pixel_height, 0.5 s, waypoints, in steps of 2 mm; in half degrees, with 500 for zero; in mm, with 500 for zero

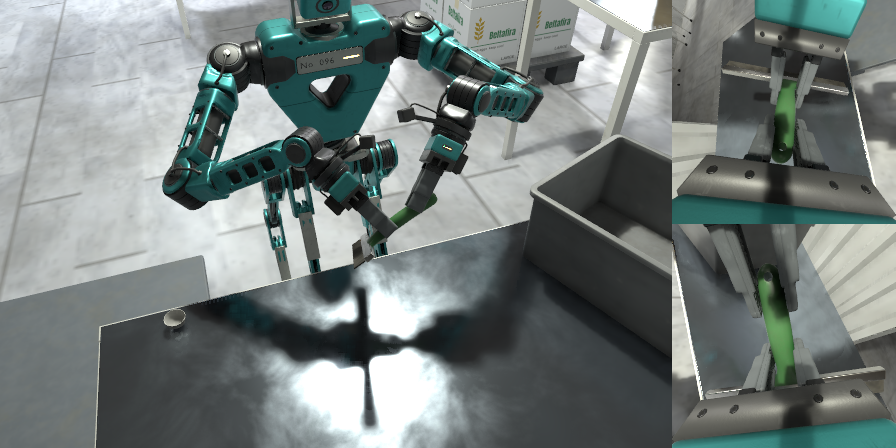R 52 684 740, 69 59 -41, 2 -58 -81, 28. L 106 652 764, -47 71 -52, -1 59 81, 28. Camera 1671, -4 67 74, 100 6 0

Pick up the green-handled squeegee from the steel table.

R386226494500500500472 L415202510500499500520
